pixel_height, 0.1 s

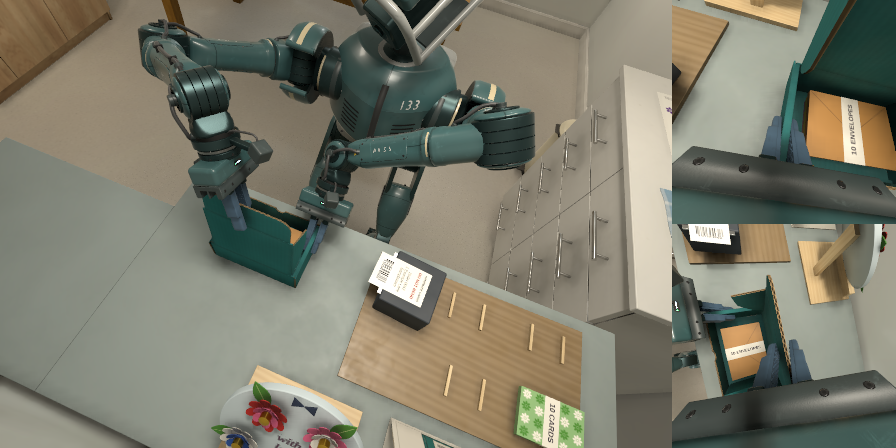R -105 526 285, 21 87 -45, -34 -37 -87, 16. L 16 698 319, -26 70 -66, -93 0 37, 9. Base. Camera 741, 9 88 47, 99 -10 0

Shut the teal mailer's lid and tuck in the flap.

R242218210479500508497 L309247037501500500491
